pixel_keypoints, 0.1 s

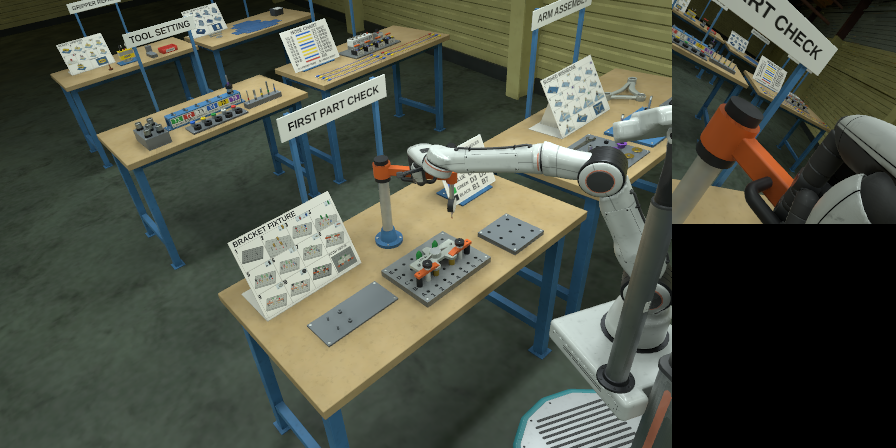R 273 -154 1701, 6 52 85, -15 -84 52, 0, tips 30 63 114, 25 67 176, 9 62 105, -14 57 94, -32 55 85. Base. Camera 1211, -14 -81 -57

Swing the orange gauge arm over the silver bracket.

R574405492574441492573434492t500500501i500497499m500500500r500500500l501500500 B500500500
